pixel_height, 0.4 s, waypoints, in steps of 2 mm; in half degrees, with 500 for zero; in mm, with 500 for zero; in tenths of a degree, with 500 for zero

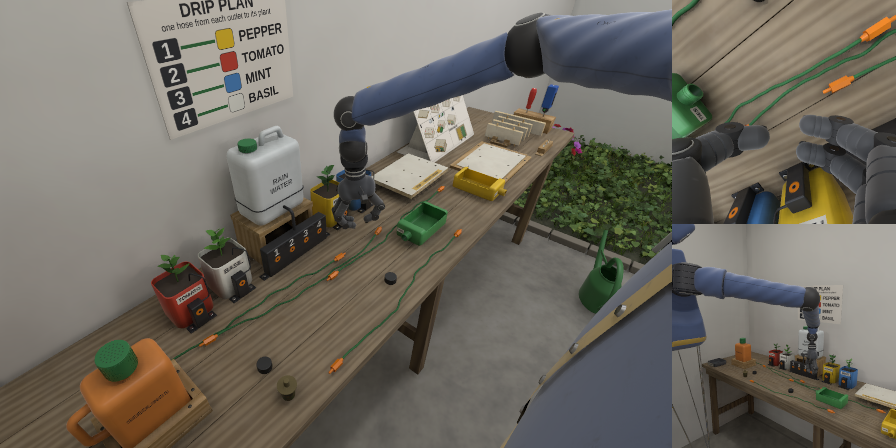R 64 716 926, 9 100 2, -98 9 -19, 28, tips 0 -26 158, 15 24 160, -15 24 160. Base. Camera 1566, -1 61 79, 100 2 0

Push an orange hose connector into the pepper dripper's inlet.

R368218421500550511501t500499500i500500500m500501500 B500500500
